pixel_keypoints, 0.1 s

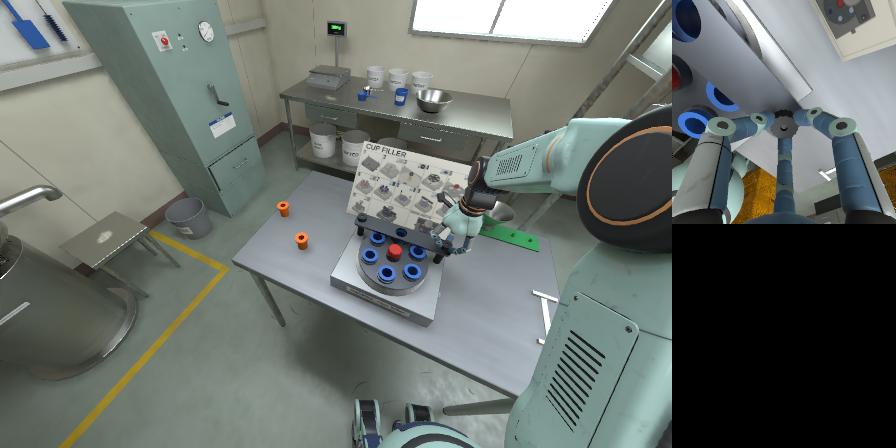R 332 61 669, -1 65 76, 99 9 -6, 24, tips 0 -20 145, 18 10 146, -16 11 145. Base. Camera 706, 0 -66 -75

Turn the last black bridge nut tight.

R627487498605525504615531493t500528483i465478471m531479475
